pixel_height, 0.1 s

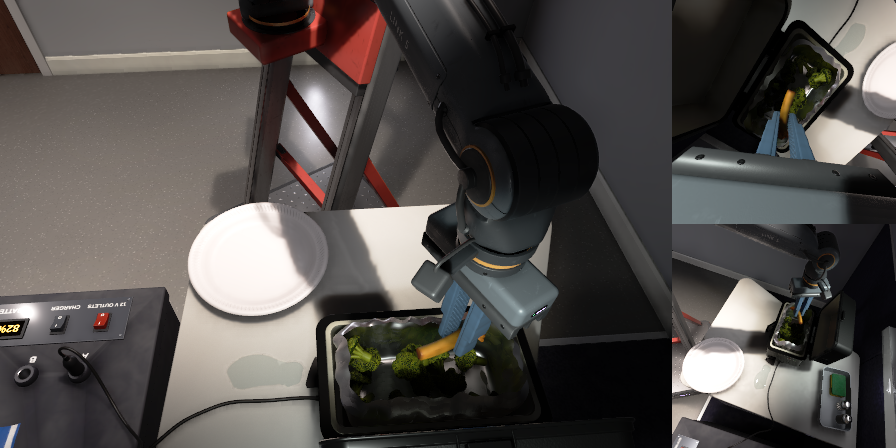R 139 530 277, 0 100 0, -52 0 85, 17. Camera 728, 0 76 64, 100 0 0

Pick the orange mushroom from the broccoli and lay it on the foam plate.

R438305229500500500499
